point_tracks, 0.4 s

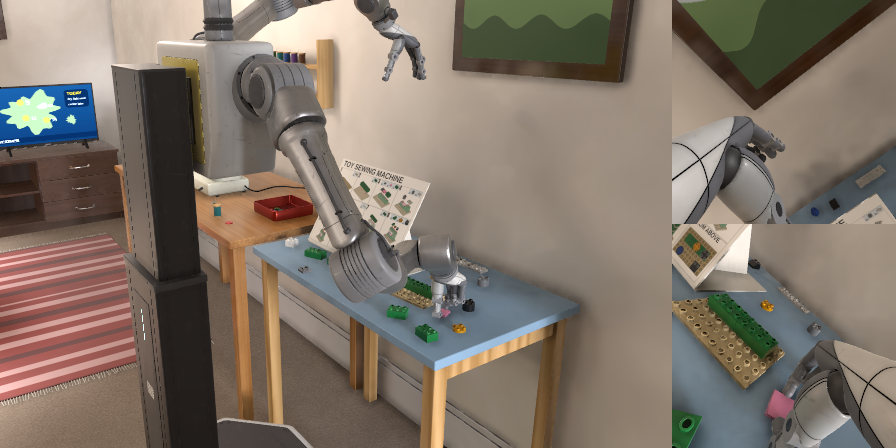R 268 222 1529, -4 94 34, 57 -26 78, 15, tips 16 28 122, 18 71 123, 7 47 80, -11 44 71. L 191 -413 1701, 0 95 31, -83 17 -53, 104, tips 9 10 133, 25 -112 135, 6 -113 135, -11 -113 131. Base. Camera 687, -1 -95 -31
0: (446.9, 267.9, 1.488)
1: (438.8, 314.2, 1.516)
2: (444.8, 309.0, 1.543)
3: (0.016, 0.028, 0.122)
4: (0.018, 0.071, 0.123)
5: (0.007, 0.047, 0.080)
6: (-0.011, 0.044, 0.071)
10: (405.1, 29.6, 1.664)
11: (386.3, 75.8, 1.669)
12: (420.4, 73.8, 1.734)
13: (0.009, 0.010, 0.133)
14: (0.025, -0.112, 0.135)
15: (0.006, -0.113, 0.135)
16: (-0.011, -0.113, 0.131)
base: (0.000, 0.000, 0.000)

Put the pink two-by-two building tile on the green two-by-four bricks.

0: (447.1, 266.7, 1.487)
1: (440.1, 312.0, 1.520)
2: (443.6, 309.1, 1.536)
3: (0.016, 0.034, 0.121)
4: (0.019, 0.067, 0.122)
5: (0.007, 0.047, 0.074)
6: (-0.011, 0.044, 0.066)
10: (405.1, 29.6, 1.664)
11: (386.3, 75.8, 1.669)
12: (420.4, 73.7, 1.734)
